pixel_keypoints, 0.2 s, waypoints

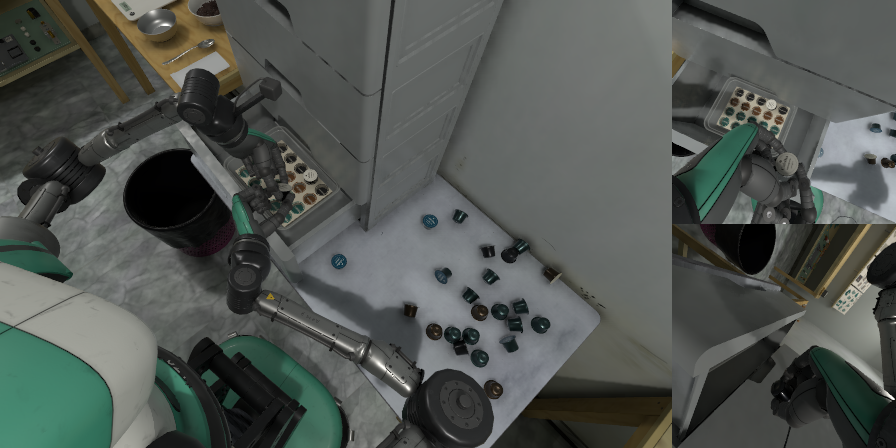R -105 -55 708, 59 -63 51, -80 -39 45, 13, tips 15 28 124, 15 66 125, 7 45 62, -10 43 56, -22 41 51. L -104 -68 702, 36 85 38, -11 44 -89, 21, tips 15 -22 124, 15 -72 125, 6 -44 73, -10 -40 65, -22 -39 59. Base. Camera 850, -3 -43 -90

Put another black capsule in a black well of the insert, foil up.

R399516500448458504440453496t500508498i501492498m500500500r500500500l501499501 L418357502443451508447443495t500492501i500508501m500500502r499500501l500500501 B500500500
